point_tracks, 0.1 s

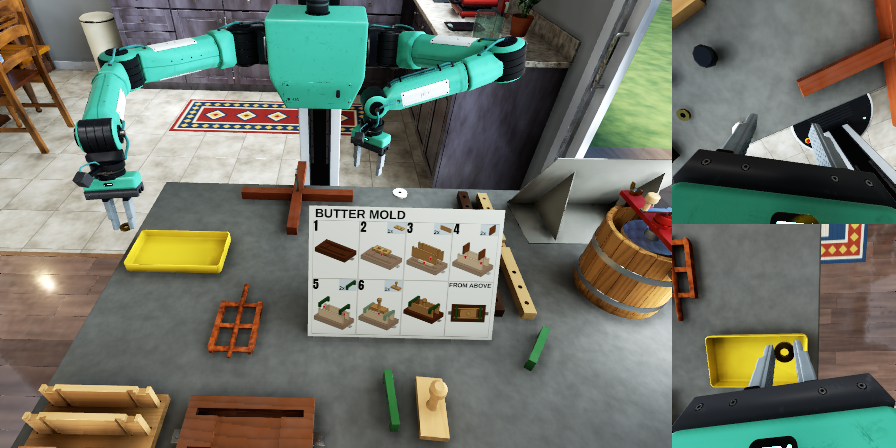R -500 -1 929, 1 90 45, -99 7 -12, 25. L 99 -179 1227, -4 76 65, -80 -41 44, 70. Base. Camera 787, 2 -76 -65
0: (109.7, 174.2, 0.876)
1: (133.3, 221.8, 0.932)
2: (113.2, 223.2, 0.926)
10: (370.3, 130.6, 1.149)
11: (354.8, 160.7, 1.247)
12: (379.0, 170.9, 1.207)
base: (0.000, 0.000, 0.000)

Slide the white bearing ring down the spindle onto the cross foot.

0: (109.9, 174.2, 0.876)
1: (127.9, 222.2, 0.931)
2: (119.0, 222.8, 0.928)
10: (388.5, 133.6, 1.168)
11: (373.4, 162.1, 1.271)
12: (395.1, 173.9, 1.223)
